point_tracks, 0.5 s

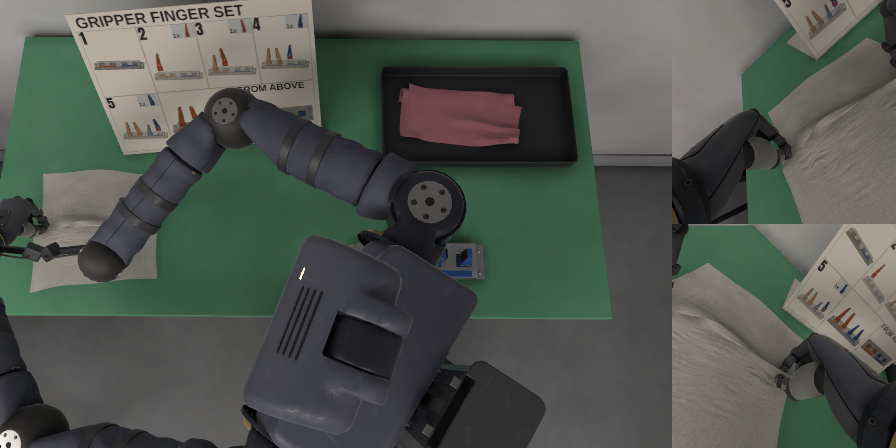R -391 4 1057, 0 25 97, -1 -97 25, 0, tips 16 41 123, 17 56 124, 7 45 63, -10 43 56, -22 42 51. L -590 6 1053, -1 24 97, 1 97 -24, 0, tips 13 -45 124, 16 -54 126, 7 -44 66, -9 -40 58, -21 -39 53. Base. Camera 1040, 0 -25 -97
0: (117.2, 208.9, 0.941)
1: (140.9, 229.9, 1.055)
2: (141.7, 220.3, 1.059)
3: (0.016, 0.041, 0.123)
4: (0.017, 0.056, 0.124)
5: (0.007, 0.045, 0.063)
6: (-0.010, 0.043, 0.056)
7: (-0.022, 0.042, 0.051)
10: (5.7, 209.8, 0.937)
11: (41.0, 230.6, 1.051)
12: (42.2, 221.0, 1.056)
13: (0.013, -0.045, 0.124)
14: (0.016, -0.054, 0.126)
15: (0.007, -0.044, 0.066)
16: (-0.009, -0.040, 0.058)
17: (-0.021, -0.039, 0.053)
base: (0.000, 0.000, 0.000)

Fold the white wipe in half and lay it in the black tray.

0: (115.4, 207.8, 0.934)
1: (139.5, 229.1, 1.048)
2: (140.3, 219.4, 1.053)
3: (0.016, 0.046, 0.122)
4: (0.016, 0.052, 0.123)
5: (0.007, 0.044, 0.063)
7: (-0.021, 0.042, 0.051)
10: (3.8, 209.2, 0.933)
11: (39.4, 230.3, 1.047)
12: (40.6, 220.6, 1.052)
13: (0.016, -0.056, 0.121)
14: (0.018, -0.042, 0.122)
15: (0.007, -0.045, 0.063)
16: (-0.010, -0.042, 0.056)
17: (-0.021, -0.041, 0.051)
